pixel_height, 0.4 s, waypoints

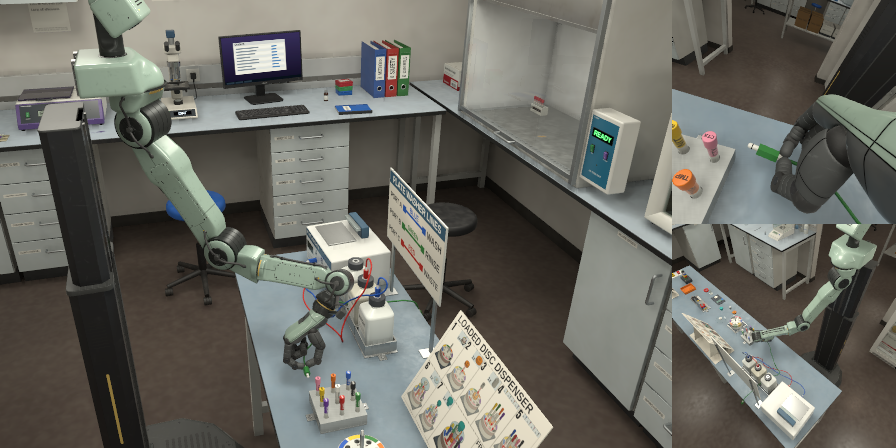R -82 1156 1347, 10 95 -29, -99 7 -12, 0, tips 22 44 128, 26 63 130, 8 54 76, -13 52 68. Base. Camera 1208, 0 46 89, 100 -1 0

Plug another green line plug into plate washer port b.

R305351100487487480500t501504498i500495497m500499505r500498505 B500500500
